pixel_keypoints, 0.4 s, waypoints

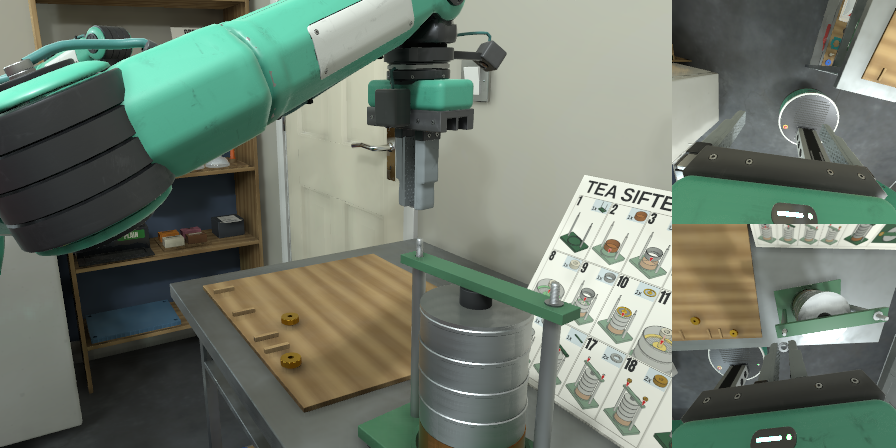R 86 -30 607, 2 96 27, 58 21 -79, 14. L -472 -177 1241, 2 96 26, 51 22 -83, 110. Base. Camera 419, -2 -97 -26

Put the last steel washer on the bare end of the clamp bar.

R582305502575473493588478511 L279295500292383500280374500 B500500500
